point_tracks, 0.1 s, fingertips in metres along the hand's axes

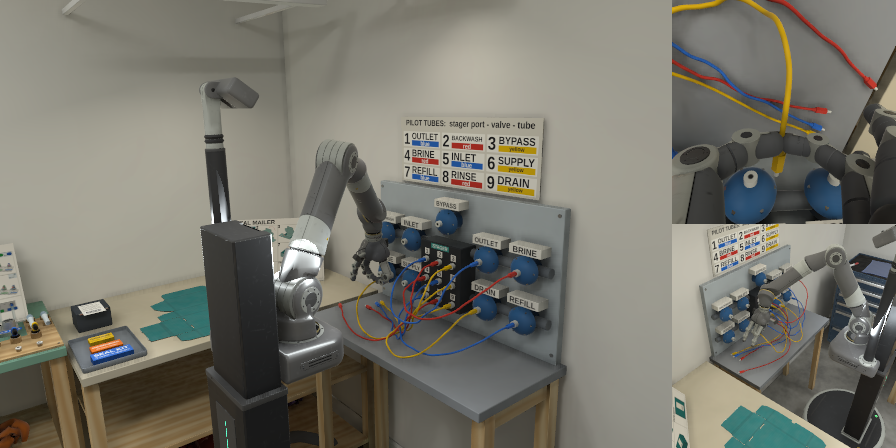R 148 209 1945, 9 91 41, -65 -26 71, 0, tips 0 -12 157, 30 95 176, 0 6 159, -30 95 176. Base. Camera 810, -4 -97 -23
0: (373.6, 251.3, 1.896)
1: (377.6, 281.4, 1.938)
2: (373.8, 279.6, 1.952)
3 thumb: (0.000, -0.012, 0.157)
4 index: (0.030, 0.095, 0.176)
5 middle: (0.000, 0.006, 0.159)
6 ring: (-0.030, 0.095, 0.176)
base: (0.000, 0.000, 0.000)

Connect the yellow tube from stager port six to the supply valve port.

0: (377.8, 252.2, 1.898)
1: (382.6, 282.3, 1.939)
2: (379.0, 280.4, 1.954)
3 thumb: (0.000, -0.001, 0.150)
4 index: (0.030, 0.095, 0.177)
5 middle: (0.000, -0.012, 0.147)
